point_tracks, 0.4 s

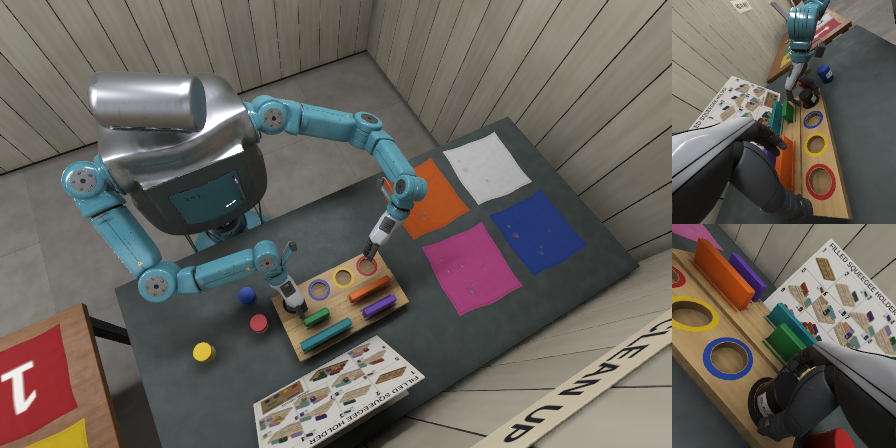R -129 240 1159, -6 41 91, 58 76 -31, 62, tips 15 7 125, 21 84 125, 4 85 125. L 120 59 1129, -6 42 91, 52 -76 39, 75, tips 15 -2 124, 21 -92 125, 4 -92 126. Base. Camera 2016, 6 -42 -91
0: (292.0, 290.1, 1.050)
1: (286.8, 289.0, 1.172)
2: (301.0, 310.5, 1.147)
3: (0.015, 0.007, 0.125)
4: (0.021, 0.084, 0.125)
5: (0.004, 0.085, 0.125)
10: (381.1, 226.0, 1.021)
11: (381.7, 230.3, 1.148)
12: (366.8, 254.6, 1.111)
13: (0.015, -0.002, 0.124)
14: (0.021, -0.092, 0.125)
15: (0.004, -0.092, 0.126)
base: (0.000, 0.000, 0.000)

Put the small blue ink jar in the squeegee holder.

0: (291.4, 289.1, 1.040)
1: (286.1, 288.0, 1.162)
2: (300.6, 309.9, 1.136)
4: (0.021, 0.085, 0.125)
10: (381.1, 226.0, 1.021)
11: (381.7, 230.3, 1.148)
12: (366.8, 254.7, 1.111)
